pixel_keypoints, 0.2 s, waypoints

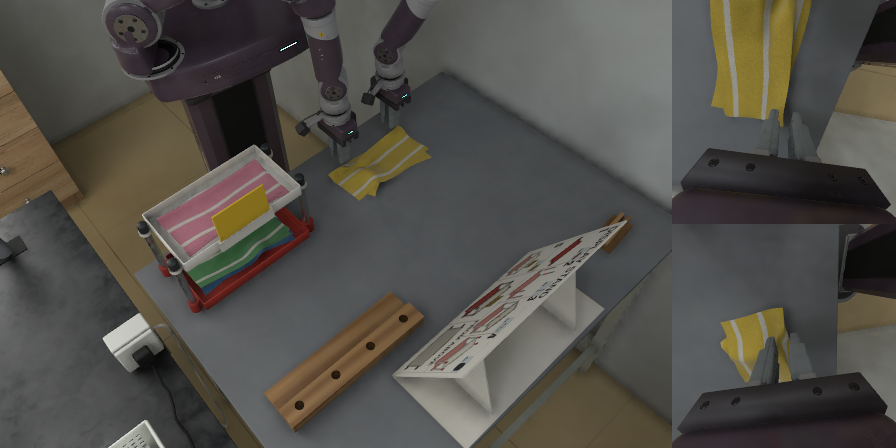R 11 -172 1457, 8 60 80, -64 -59 50, 19. L 139 -266 1514, 8 60 80, -64 -58 50, 18. Base. Camera 1122, -8 -60 -80

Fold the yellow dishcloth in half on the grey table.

R502336491509397493501386491 L556284492551335491559344494 B500500500
